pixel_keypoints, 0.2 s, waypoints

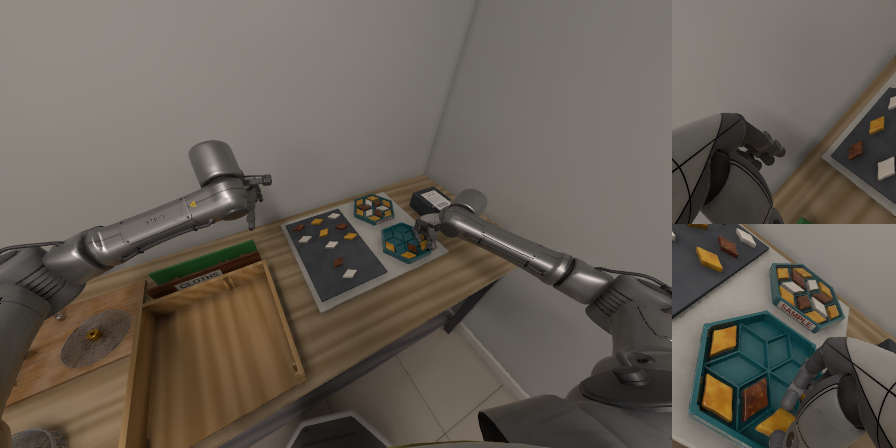R 313 71 801, 7 82 56, -40 -50 77, 12, tips 16 30 122, 18 69 124, 7 47 73, -11 45 65. L -230 -37 645, 0 72 69, 18 68 -71, 104, tips 9 10 133, 25 -112 135, 6 -113 135, -11 -113 131. Camera 658, 0 -72 -69

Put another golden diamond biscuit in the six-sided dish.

R591486503588531508585527497t500503499i501496499m500500501r500500500 L408425500418501500421460500
